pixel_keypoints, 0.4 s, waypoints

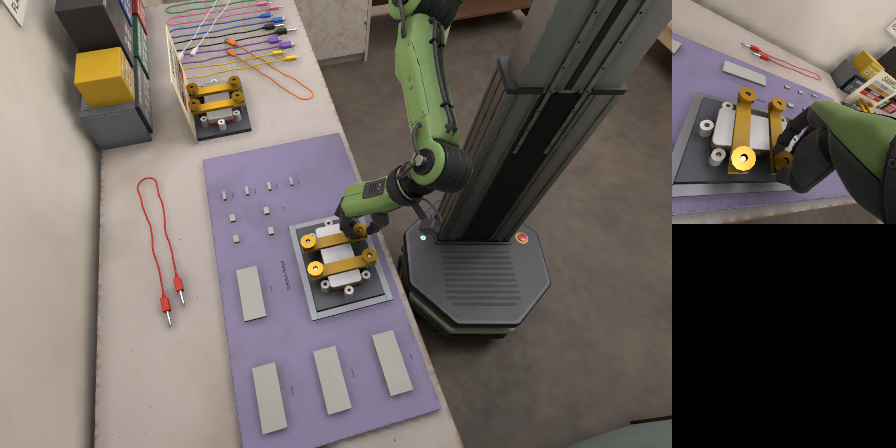R 47 13 757, 0 51 86, -98 -17 11, 14, tips 9 32 123, 25 59 124, 1 63 125, -10 43 55. Base. Camera 728, 1 -51 -86

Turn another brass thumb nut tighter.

R528454501530510501518507500t501498500i499501500m499501500r500499500 B500500500
